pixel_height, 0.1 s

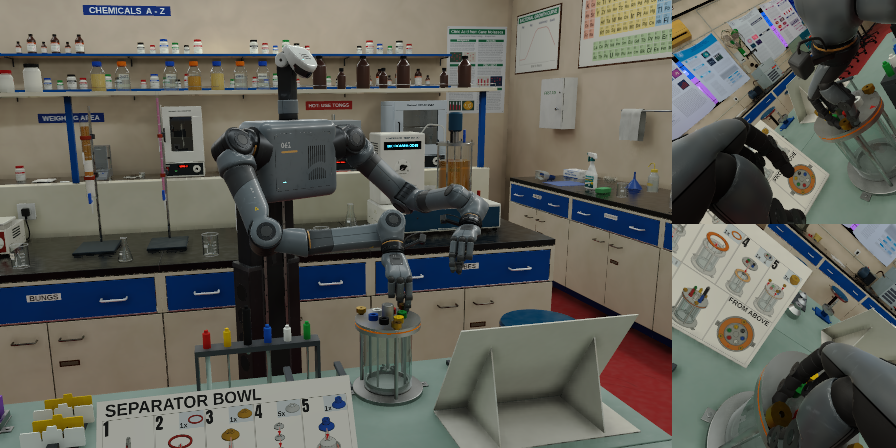R 168 517 1488, 0 100 0, 4 0 -100, 9, tips 14 29 123, 25 64 125, 6 45 63, -14 42 57. L 333 449 1591, -12 94 -32, 33 35 88, 19, tips 16 -22 123, 26 -71 125, 6 -44 74, -13 -41 66. Base. Camera 730, 0 20 98, 100 2 0

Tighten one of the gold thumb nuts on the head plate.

R401303212500500500503t500497500i500502500m500500500r500500500 L457267281t500500500i500500500m500500499r500500500 B500500500
